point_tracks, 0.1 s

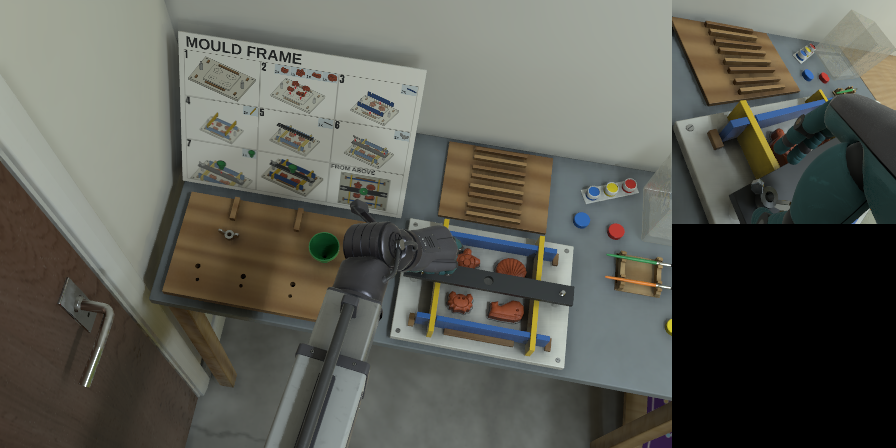R 152 60 1332, 1 40 92, 93 -35 14, 50, tips 15 15 122, 24 80 123, 7 80 122, -9 32 78, -18 32 70. Base. Camera 1318, -1 -40 -92
0: (432.1, 230.8, 1.222)
1: (405.7, 265.7, 1.327)
2: (443.3, 251.0, 1.337)
3: (0.015, 0.015, 0.122)
4: (0.024, 0.080, 0.123)
5: (0.007, 0.080, 0.122)
6: (-0.009, 0.032, 0.078)
7: (-0.018, 0.032, 0.070)
base: (0.000, 0.000, 0.000)

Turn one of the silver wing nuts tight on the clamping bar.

0: (431.5, 225.8, 1.225)
1: (405.5, 261.6, 1.330)
2: (442.4, 245.7, 1.341)
4: (0.024, 0.081, 0.123)
7: (-0.017, 0.032, 0.070)
